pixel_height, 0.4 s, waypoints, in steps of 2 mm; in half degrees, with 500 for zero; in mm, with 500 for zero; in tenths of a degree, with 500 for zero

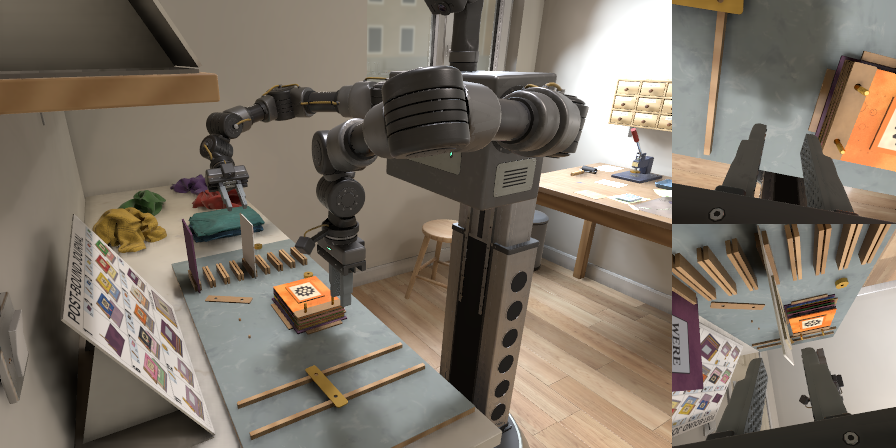R -275 374 1111, 38 57 -72, 88 0 47, 31. L 3 440 742, -1 100 0, -47 0 88, 31. Base. Camera 1371, 0 36 93, 100 1 0

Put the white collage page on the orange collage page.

R237207495500500500492 L340294466 B500500500
